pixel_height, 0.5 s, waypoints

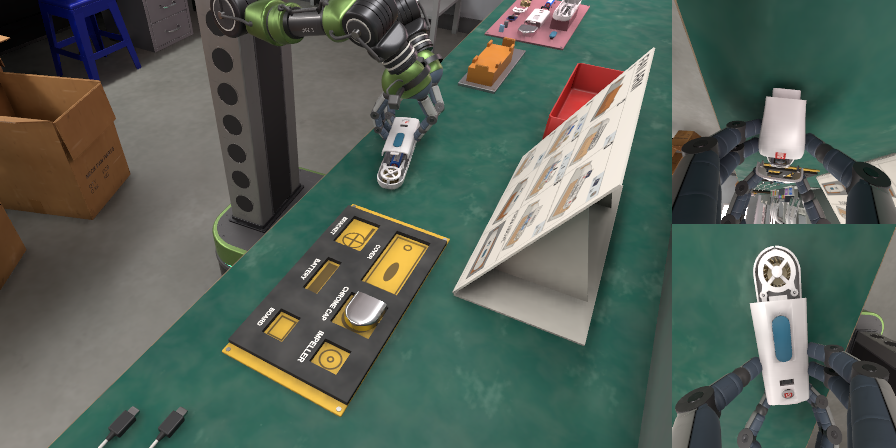R 129 538 889, 2 100 9, -96 0 29, 44, tips 0 -30 144, 12 31 146, -12 31 146. L 154 565 964, -19 82 -54, 95 0 -32, 40, tips 0 27 143, 12 -29 146, -12 -31 147. Base. Camera 603, 0 66 75, 100 0 0

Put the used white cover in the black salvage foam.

R402126084500500500485t500541481i500465487m500465487 L409122040500500500486t500488497i500511498m500511498 B500500500
